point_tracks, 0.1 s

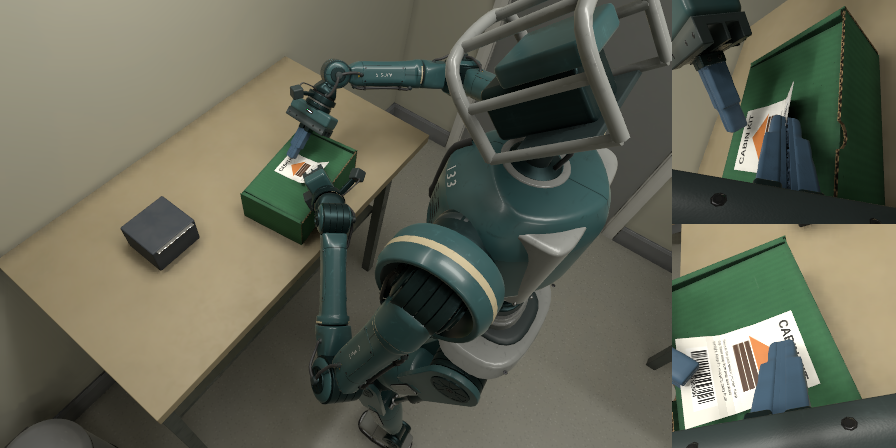R -103 -171 1153, -49 84 25, -77 -55 32, 0. L -40 -116 1121, -17 -51 84, 45 72 53, 0. Base. Camera 973, 5 -57 -82
0: (316.0, 106.9, 1.124)
1: (295.1, 153.9, 1.150)
2: (288.9, 149.7, 1.156)
10: (325.7, 197.2, 1.020)
11: (319.7, 176.7, 1.127)
12: (315.6, 170.0, 1.116)
base: (0.000, 0.000, 0.000)

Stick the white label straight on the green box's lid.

0: (312.5, 113.5, 1.127)
1: (291.7, 160.2, 1.154)
2: (285.6, 156.0, 1.160)
10: (325.7, 197.1, 1.020)
11: (319.6, 176.6, 1.126)
12: (315.5, 169.9, 1.116)
